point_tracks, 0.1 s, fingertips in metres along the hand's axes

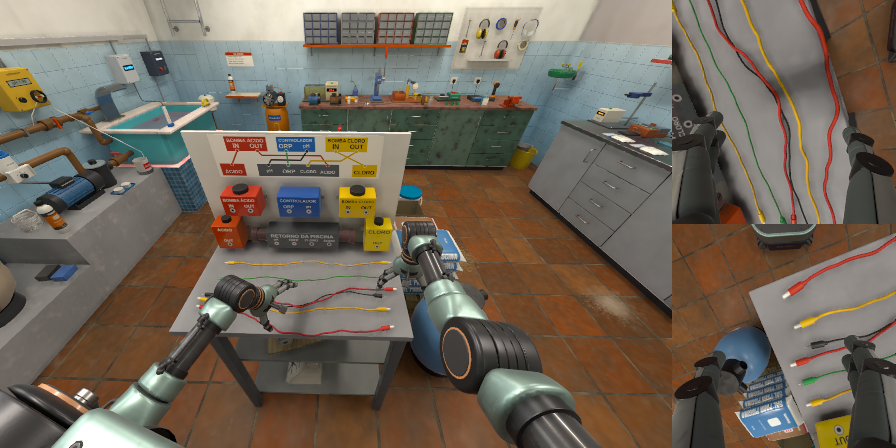R 210 209 764, 0 78 63, -95 -20 24, 126, tips 0 -75 146, 12 74 147, -12 74 147. L -175 258 766, 25 41 88, -40 87 -29, 126, tips 0 75 145, 12 -74 147, -12 -74 147. Base. Head 18 39. Camera 772, 0 -78 -63
0: (408.6, 263.4, 0.689)
1: (425.4, 295.1, 0.746)
2: (378.5, 283.0, 0.782)
3 thumb: (0.000, -0.075, 0.146)
4 index: (0.012, 0.074, 0.147)
5 middle: (-0.012, 0.074, 0.147)
10: (260.2, 299.0, 0.661)
11: (268.7, 327.0, 0.745)
12: (290.4, 282.6, 0.788)
13 thumb: (0.000, 0.075, 0.145)
14 index: (0.012, -0.074, 0.147)
15 middle: (-0.012, -0.074, 0.147)
base: (0.000, 0.000, 0.000)
head: (0.317, 0.680)

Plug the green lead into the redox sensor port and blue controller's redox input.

0: (408.7, 263.6, 0.688)
1: (425.5, 295.2, 0.746)
2: (378.5, 283.1, 0.782)
10: (264.7, 297.0, 0.669)
11: (267.9, 329.0, 0.741)
12: (290.5, 285.0, 0.801)
